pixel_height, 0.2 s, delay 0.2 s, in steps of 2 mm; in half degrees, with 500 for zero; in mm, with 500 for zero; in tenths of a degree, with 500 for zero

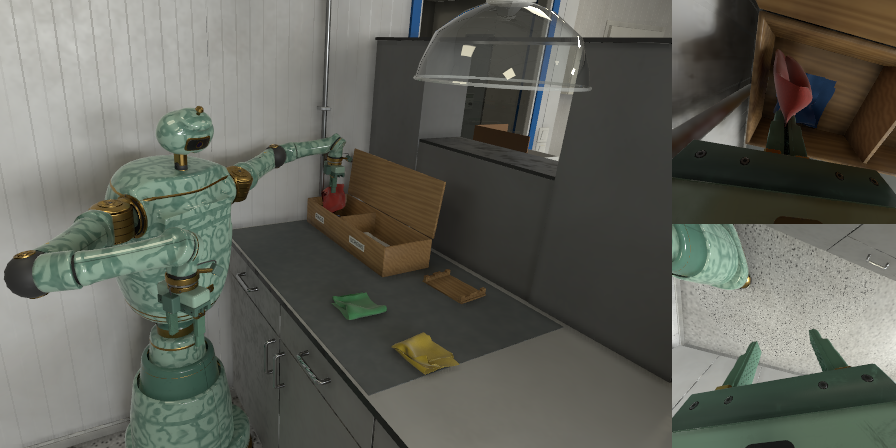R -302 604 896, 0 100 0, 87 1 -50, 68. L 14 582 2035, -2 100 5, 48 5 -87, 3. Base. Camera 1644, 2 34 94, 100 -5 0

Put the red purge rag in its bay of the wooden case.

R185333520 L332190528500499500497 B500500500
